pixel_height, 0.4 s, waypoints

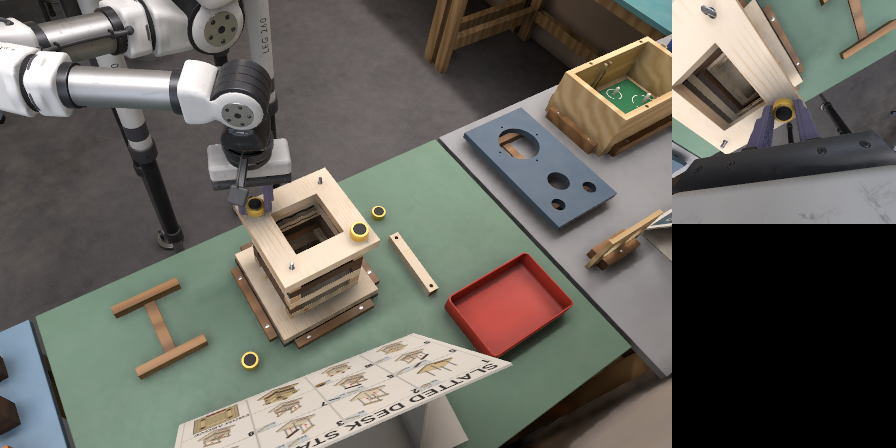R -89 635 461, -1 100 0, -98 0 -19, 29. Base. Camera 841, 5 83 56, 100 -6 0

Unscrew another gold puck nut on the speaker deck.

R254204207500391499471 B500500500
